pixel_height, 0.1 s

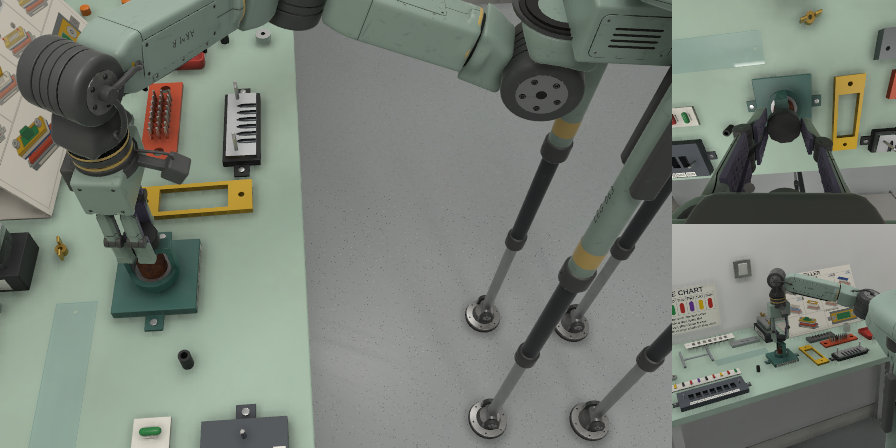R -238 645 441, 0 100 0, 3 0 100, 42. Base. Camera 759, 0 82 58, 100 0 0

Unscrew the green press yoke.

R138233113501440500491 B500500500
